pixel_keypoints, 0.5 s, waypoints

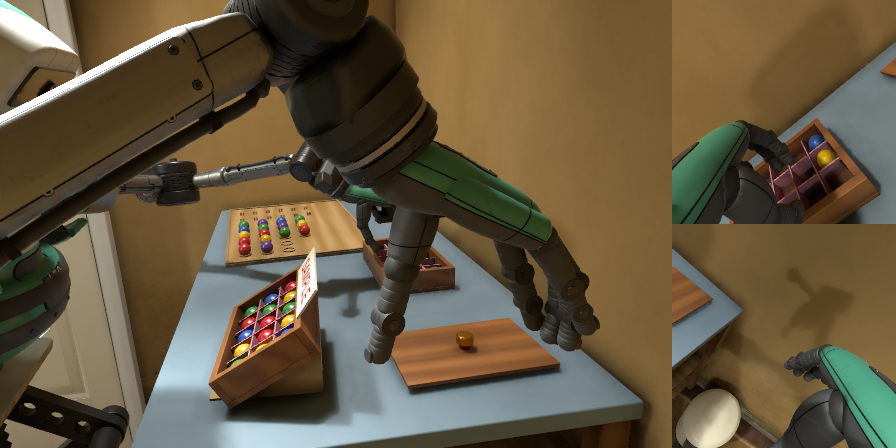R 85 72 318, 5 96 28, 97 -11 21, 96, tips 15 -12 123, 21 106 124, 4 106 125, -13 107 122, -28 104 102. L 103 34 928, 29 91 29, -96 29 2, 38, tips 14 -20 125, 24 -73 126, 6 -74 126, -10 -41 62, -22 -39 56. Base. Camera 377, -5 -96 -28

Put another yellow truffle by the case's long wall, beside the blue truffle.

R630391500543679499701639499i500500500r500500500 L459422640464503635485496622t500500500i500499500m500500500r500501504l500500503 B500500500
